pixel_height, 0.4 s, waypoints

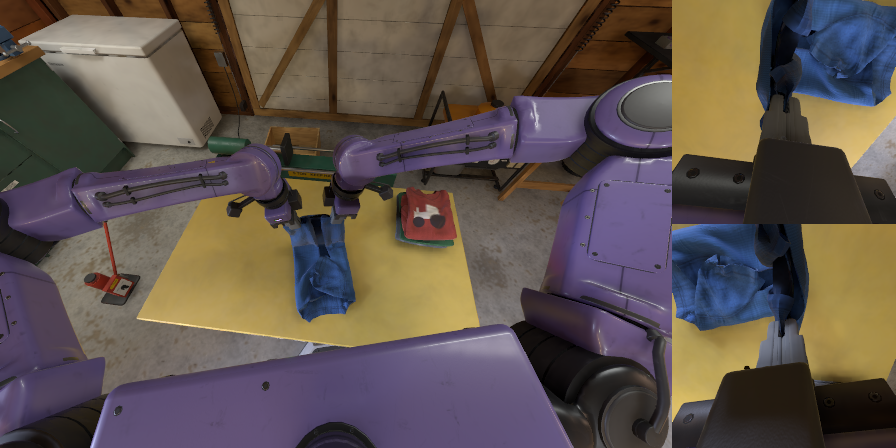R 1 489 324, -18 98 5, -14 -7 99, 4. L -108 488 309, 17 98 9, 14 7 -99, 4. Base. Head -8 58. Camera 682, 0 85 53, 100 0 0

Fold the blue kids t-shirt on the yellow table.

R339232193505500500496 L295238194506500501501 B500500500
